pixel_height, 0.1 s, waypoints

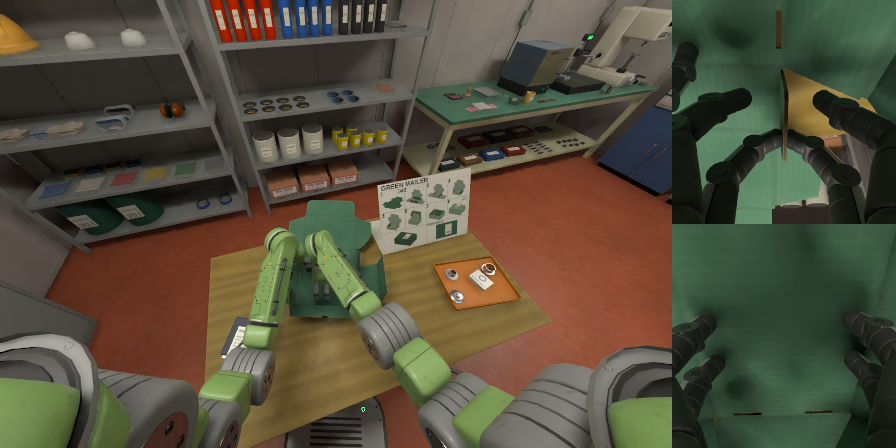R -49 796 386, -1 100 -1, -2 -1 -100, 96, tips 19 -59 147, 18 53 148, -18 59 147, -18 -59 146. L -150 743 471, 1 92 40, -100 0 3, 45, tips 18 29 145, 18 -32 146, -18 -6 146, -18 6 146. Base. Camera 814, 0 75 66, 100 0 0

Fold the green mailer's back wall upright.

R322283016501501502494t500500500i500499501m500499500r500500500 L296257070500500500501i500500500m500545461r500456463 B500500500
